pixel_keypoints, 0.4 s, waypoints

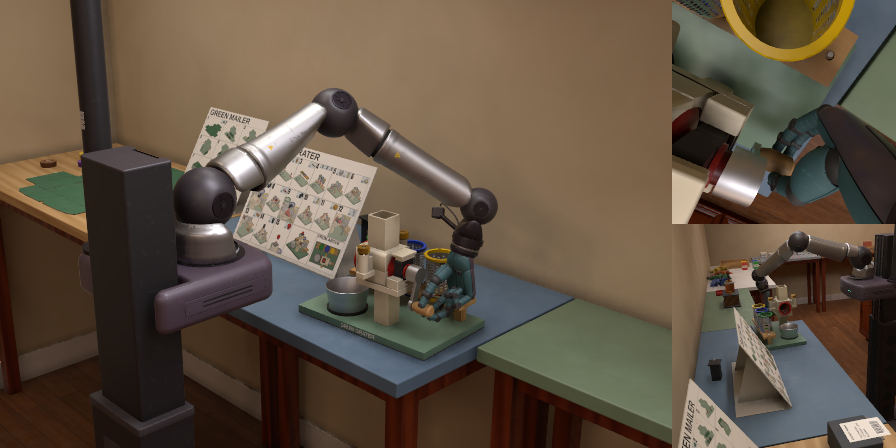R 188 175 1905, -68 68 -25, 42 65 63, 21, tips 15 28 124, 24 63 126, 6 64 125, -10 42 56, -22 42 51. Base. Camera 1759, 0 -95 -32

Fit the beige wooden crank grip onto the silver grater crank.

R627554497590619506595626502t502517495i499491497m500493497r500500500l500500499 B500500500
